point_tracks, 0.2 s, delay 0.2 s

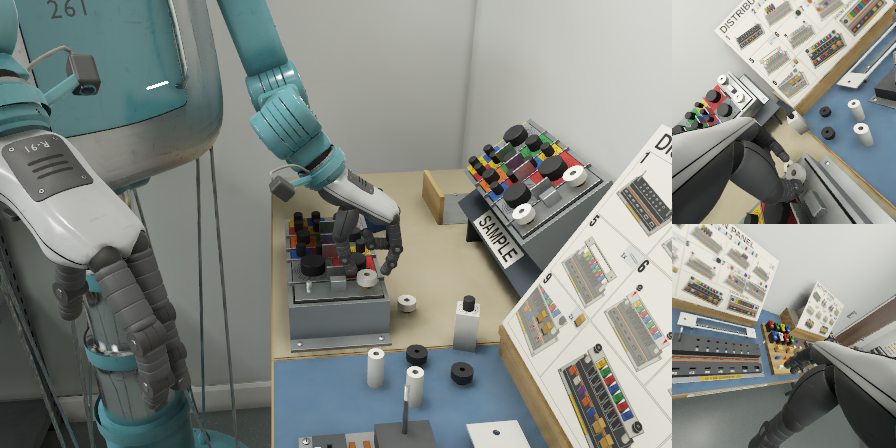R -145 75 379, 1 89 46, 77 29 -57, 96, tips 15 -12 123, 21 106 124, 4 106 125. L 45 57 787, 1 89 45, -100 1 0, 18, tips 15 -24 124, 15 -70 126, 7 -44 73. Base. Camera 512, -1 -89 -46
0: (73.9, 166.1, 0.324)
1: (69.0, 304.3, 0.412)
2: (167.0, 376.1, 0.346)
3: (0.015, -0.012, 0.123)
4: (0.021, 0.106, 0.124)
5: (0.004, 0.106, 0.125)
10: (369.5, 183.2, 0.733)
11: (353.9, 265.0, 0.787)
12: (381.8, 264.8, 0.786)
13: (0.015, -0.024, 0.124)
14: (0.015, -0.070, 0.126)
15: (0.007, -0.044, 0.073)
base: (0.000, 0.000, 0.000)

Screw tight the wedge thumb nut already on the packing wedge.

0: (73.5, 166.1, 0.324)
1: (68.8, 304.3, 0.412)
2: (166.9, 376.1, 0.346)
10: (367.3, 190.9, 0.735)
11: (354.8, 275.5, 0.781)
12: (377.3, 266.9, 0.800)
13: (0.015, -0.024, 0.125)
14: (0.015, -0.069, 0.126)
15: (0.007, -0.044, 0.074)
